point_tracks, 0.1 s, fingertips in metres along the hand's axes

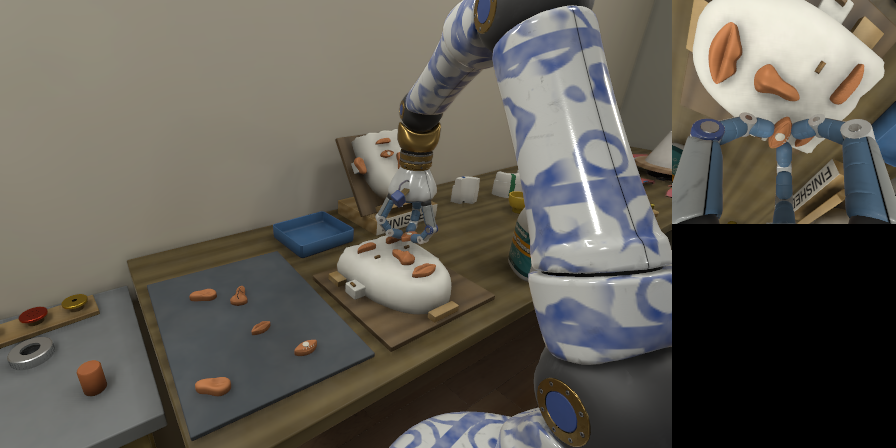R 144 28 778, -2 91 42, -55 -36 75, 20, tips 0 -20 133, 15 9 132, -15 9 132. Base. Camera 431, 1 -91 -42
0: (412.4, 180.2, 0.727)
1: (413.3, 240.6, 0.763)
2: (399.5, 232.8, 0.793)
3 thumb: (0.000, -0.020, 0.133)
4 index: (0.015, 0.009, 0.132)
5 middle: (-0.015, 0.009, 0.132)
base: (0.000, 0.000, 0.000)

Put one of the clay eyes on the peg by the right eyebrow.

0: (411.2, 181.8, 0.732)
1: (409.6, 240.3, 0.773)
2: (401.0, 235.4, 0.792)
3 thumb: (0.000, -0.017, 0.130)
4 index: (0.013, 0.005, 0.130)
5 middle: (-0.013, 0.005, 0.130)
